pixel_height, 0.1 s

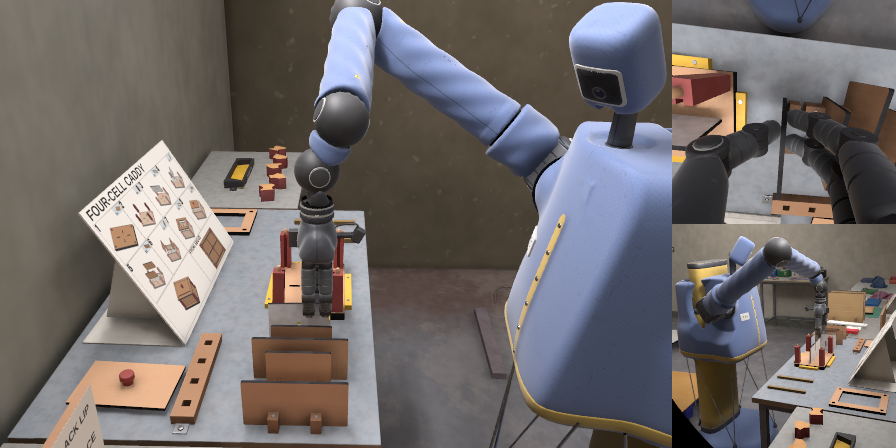R -30 580 893, 0 100 0, 3 0 -100, 5, tips 0 -15 176, 15 13 178, -15 12 178. Base. Camera 671, 0 42 91, 100 -1 0

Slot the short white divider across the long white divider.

R316302091500500500495t500501500i500495500m500497500
